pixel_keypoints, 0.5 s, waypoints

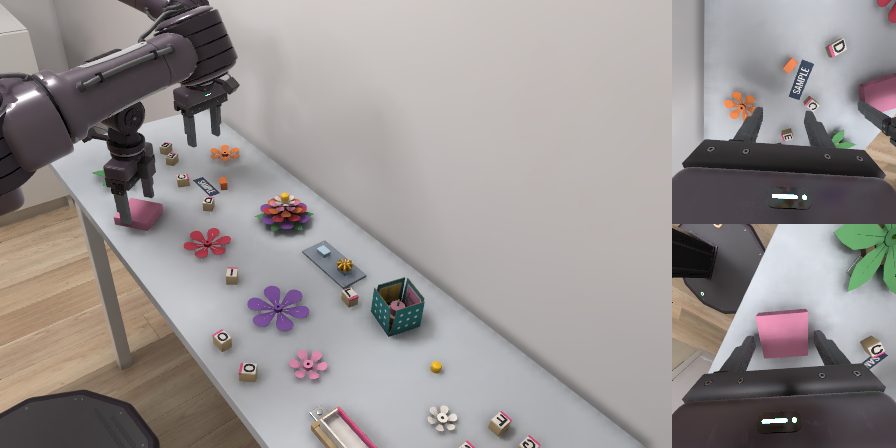R -410 -41 1149, -7 79 61, 21 -58 79, 85. L -296 -199 1247, -7 79 61, -60 45 -66, 60. Base. Camera 733, 7 -79 -61

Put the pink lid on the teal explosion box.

R295406510293499516314462505 L364292500 B500500500
